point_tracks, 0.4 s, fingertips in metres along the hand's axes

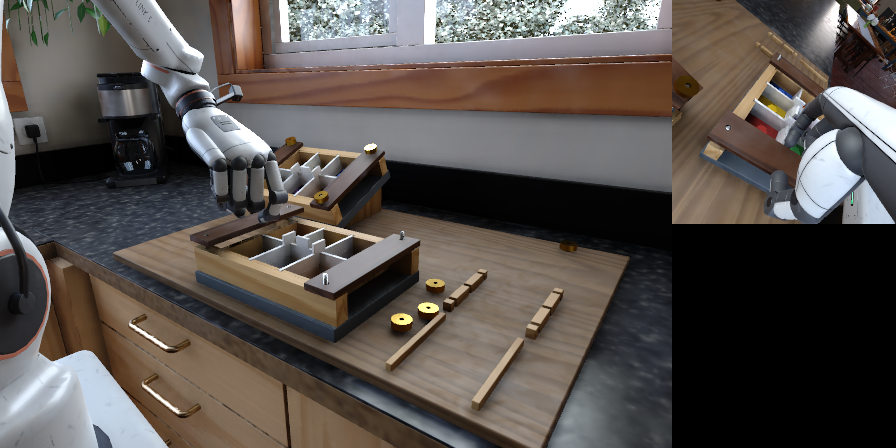R -144 -5 758, 4 94 33, 77 18 -61, 24, tips 23 35 155, 24 97 157, 9 64 89, -15 61 79, -31 59 72. Base. Camera 334, -3 -94 -33
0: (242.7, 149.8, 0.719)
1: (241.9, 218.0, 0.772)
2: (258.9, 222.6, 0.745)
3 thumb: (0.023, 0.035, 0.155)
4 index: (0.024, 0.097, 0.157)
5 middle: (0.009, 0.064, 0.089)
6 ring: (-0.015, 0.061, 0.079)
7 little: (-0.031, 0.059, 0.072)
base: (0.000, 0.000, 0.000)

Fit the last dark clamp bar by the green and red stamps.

0: (243.3, 155.3, 0.721)
1: (245.4, 223.7, 0.770)
2: (256.3, 226.8, 0.752)
3 thumb: (0.024, 0.055, 0.148)
4 index: (0.027, 0.078, 0.149)
6 ring: (-0.015, 0.062, 0.079)
7 little: (-0.030, 0.059, 0.073)
